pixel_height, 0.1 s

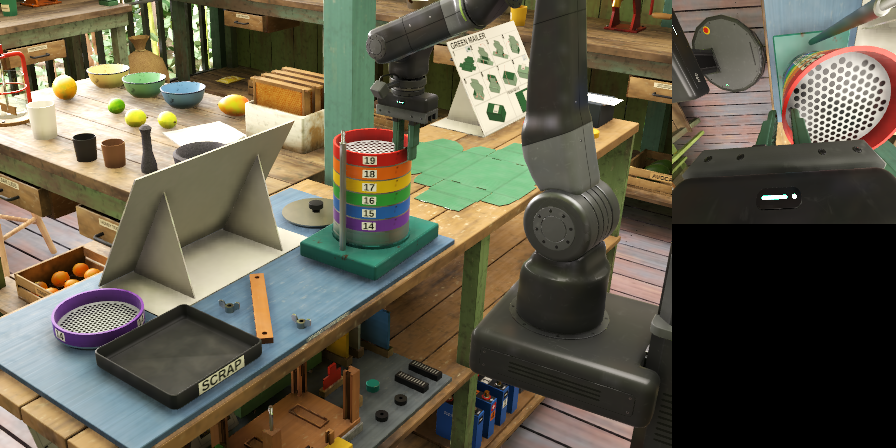R 136 548 1511, 0 100 0, -81 0 59, 19. Camera 796, 0 42 91, 100 0 0

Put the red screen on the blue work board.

R404151248500500500481
